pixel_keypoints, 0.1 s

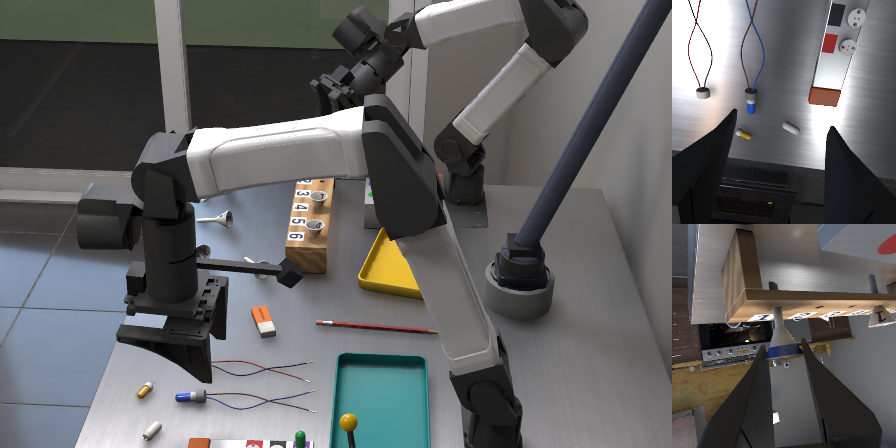R -18 -127 1677, -69 72 -8, 54 45 -71, 29. L -144 151 1158, -4 83 55, -11 54 -83, 75. Camera 851, 1 -85 -52

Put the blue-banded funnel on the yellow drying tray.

R537297494480363494496380494
